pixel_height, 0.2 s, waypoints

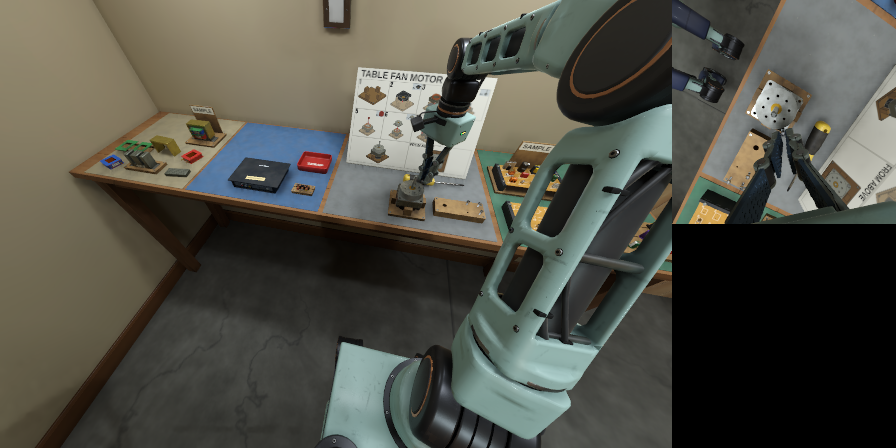R 260 423 522, 0 100 0, -54 0 84, 8. Base. Camera 522, 0 78 63, 100 0 0

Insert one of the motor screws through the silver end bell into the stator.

R425175095500500500492 B500500500
